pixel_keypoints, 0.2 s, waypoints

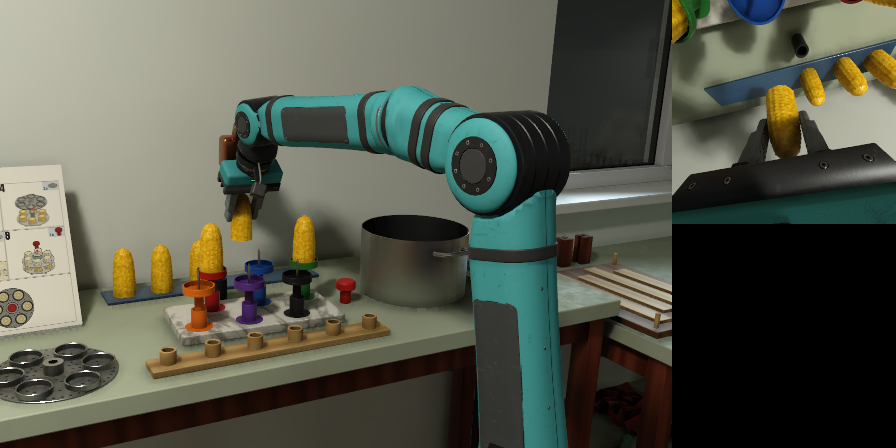R -187 -21 1447, -26 72 64, -89 8 -46, 41. Camera 505, 3 -97 -24

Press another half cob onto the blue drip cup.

R433408430432481433408484435
